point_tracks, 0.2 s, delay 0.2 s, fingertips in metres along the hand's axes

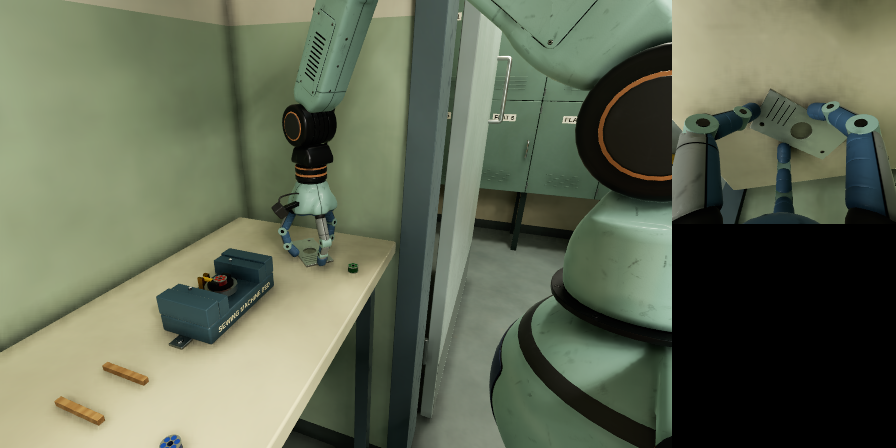R -45 55 766, 1 92 38, -41 -35 84, 60, tips 0 -39 146, 33 19 146, -33 19 146. Base. Camera 356, -1 -93 -38
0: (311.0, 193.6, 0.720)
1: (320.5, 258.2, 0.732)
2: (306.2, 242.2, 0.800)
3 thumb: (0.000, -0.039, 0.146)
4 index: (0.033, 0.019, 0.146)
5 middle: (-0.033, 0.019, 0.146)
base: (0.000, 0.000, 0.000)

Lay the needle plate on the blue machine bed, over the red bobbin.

0: (310.8, 190.3, 0.717)
1: (318.4, 253.0, 0.738)
2: (307.8, 241.2, 0.788)
3 thumb: (0.000, -0.032, 0.146)
4 index: (0.024, 0.014, 0.144)
5 middle: (-0.023, 0.014, 0.144)
